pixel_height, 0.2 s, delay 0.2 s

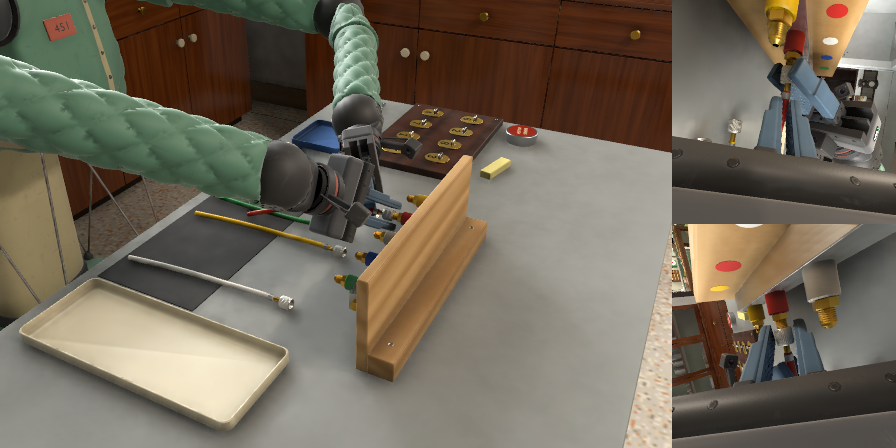R 73 503 845, 72 54 44, -29 81 -52, 21. L 45 502 871, 5 25 -97, -18 -95 -25, 6. Camera 579, 0 52 85, 100 1 0

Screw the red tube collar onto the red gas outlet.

R388212077473487529500 L368204078500500500498
